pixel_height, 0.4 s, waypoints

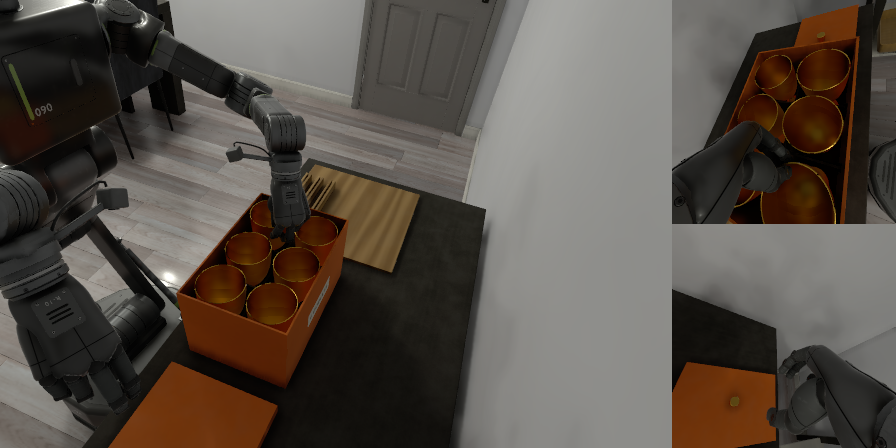R -219 492 253, 0 100 0, 71 0 -71, 52, tips 15 14 124, 24 80 125, 6 80 125, -10 40 66, -22 39 60. L -71 651 680, -20 95 23, -37 -29 88, 0, tips 12 -41 124, 21 -52 125, 3 -53 124, -9 -40 59, -20 -38 54. Base. Camera 826, 6 67 74, 100 -9 0

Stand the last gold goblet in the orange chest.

R109374334500500500500t500500500i500499500m500500500r500500500l501500500 L274232173500500500500t508473487i498514494m503511495r500500500l501500500 B500500500
